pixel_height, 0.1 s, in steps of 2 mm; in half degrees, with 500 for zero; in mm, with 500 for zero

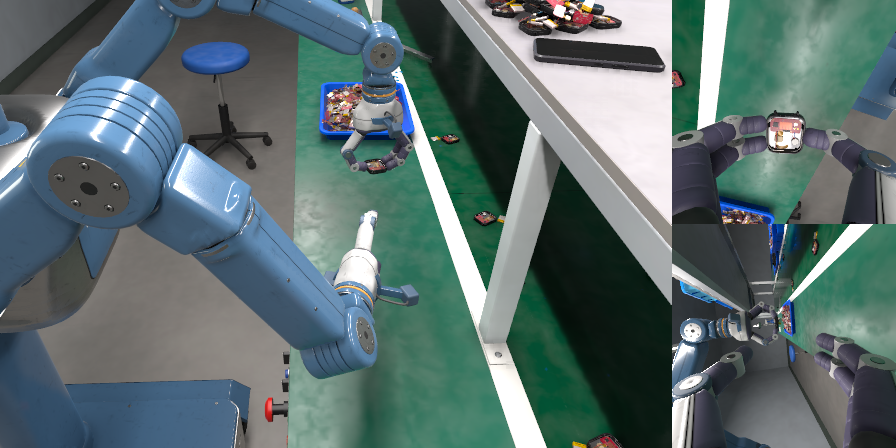R 51 512 613, 21 17 96, -3 99 -17, 69, tips 0 -44 145, 12 43 146, -12 42 147. L 77 535 867, 1 100 -1, -95 1 -31, 33, tips 0 27 129, 12 -24 131, -12 -24 131. Camera 1448, 0 61 79, 100 0 0

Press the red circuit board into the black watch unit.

R364253468500508500501t500500500i500500500m500500500 L372158452501489500485t500494498i500505498m500505498
